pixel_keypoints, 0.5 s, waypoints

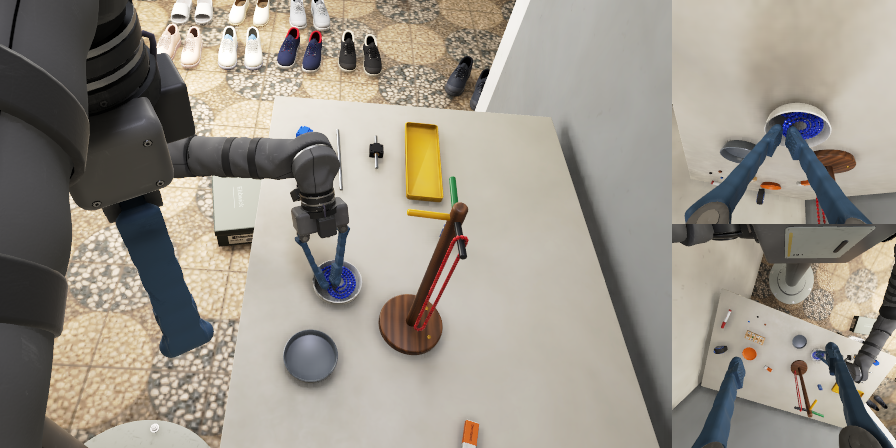R -132 24 369, -7 59 80, -48 -72 49, 124. L -14 110 1005, 11 90 43, 94 -24 26, 6. Camera 903, 7 -59 -80

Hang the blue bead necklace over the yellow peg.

L484401337504497344494503343
